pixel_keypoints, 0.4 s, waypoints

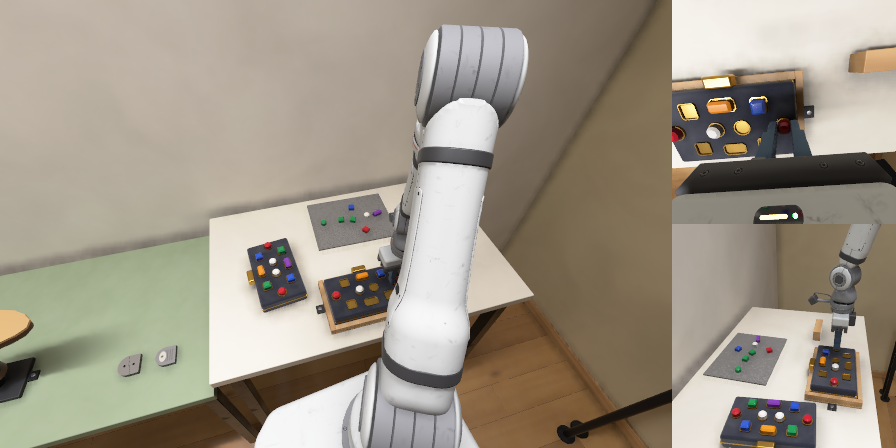R 163 142 839, 0 68 73, 97 -19 17, 19. Base. Camera 778, 0 -68 -73

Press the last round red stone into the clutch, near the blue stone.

R566540509556582510562581507 B500500500
